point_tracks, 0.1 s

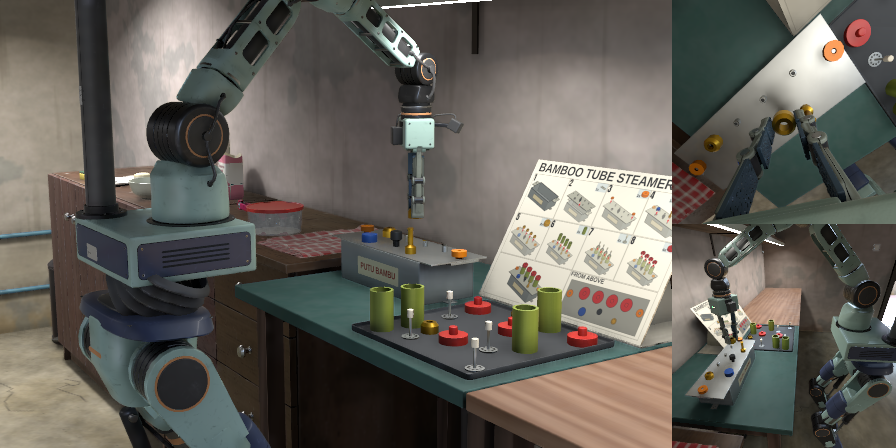R 166 -38 2051, 1 99 17, 8 17 -98, 31. Base. Camera 1283, -1 -98 -17
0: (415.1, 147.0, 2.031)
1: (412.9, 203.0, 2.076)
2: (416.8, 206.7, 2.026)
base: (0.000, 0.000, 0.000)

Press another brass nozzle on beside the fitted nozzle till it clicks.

0: (410.3, 148.0, 2.081)
1: (408.9, 203.0, 2.121)
2: (411.6, 205.7, 2.084)
